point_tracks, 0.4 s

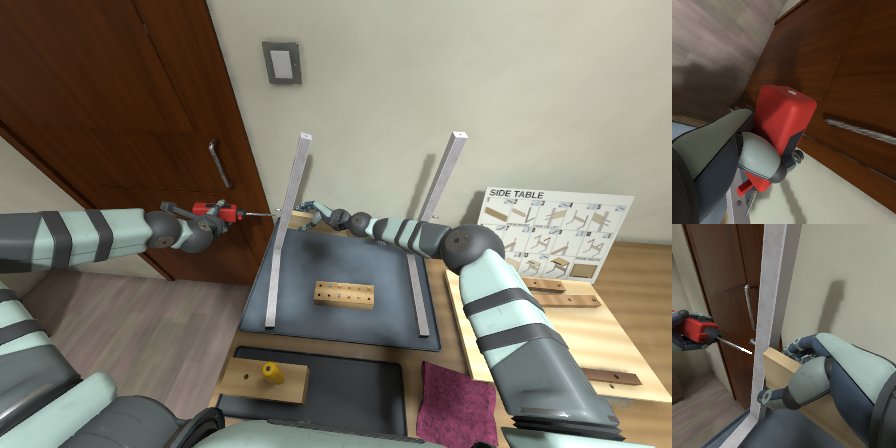R -112 -14 696, -87 40 29, -24 -86 46, 50, tips 13 8 104, 18 70 105, 3 71 105, -11 70 102. L -331 -54 666, 13 -75 65, 37 -57 -73, 11, tips 18 -26 101, 18 -51 104, 3 -46 101, -10 -54 101. Base. Head 6 48. Camera 700, 0 -67 -74
0: (332.2, 201.8, 0.660)
1: (300.8, 228.3, 0.680)
2: (297.0, 209.1, 0.712)
3: (0.013, 0.008, 0.104)
4: (0.018, 0.070, 0.105)
5: (0.003, 0.071, 0.105)
6: (-0.011, 0.070, 0.102)
10: (202.8, 236.7, 0.588)
11: (223.5, 201.6, 0.654)
12: (223.4, 208.0, 0.677)
13: (0.018, -0.026, 0.101)
14: (0.018, -0.051, 0.104)
15: (0.003, -0.046, 0.101)
16: (-0.010, -0.054, 0.101)
base: (0.000, 0.000, 0.000)
head: (0.097, 0.835)

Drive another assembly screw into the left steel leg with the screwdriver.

0: (335.5, 204.8, 0.651)
1: (303.5, 231.3, 0.671)
2: (299.6, 211.7, 0.703)
3: (0.013, 0.007, 0.105)
6: (-0.011, 0.071, 0.102)
10: (204.5, 239.2, 0.580)
11: (225.6, 204.6, 0.651)
12: (225.5, 208.8, 0.665)
13: (0.023, -0.063, 0.081)
14: (0.015, -0.018, 0.088)
15: (0.004, -0.042, 0.099)
16: (-0.010, -0.048, 0.099)
base: (0.010, 0.003, 0.010)
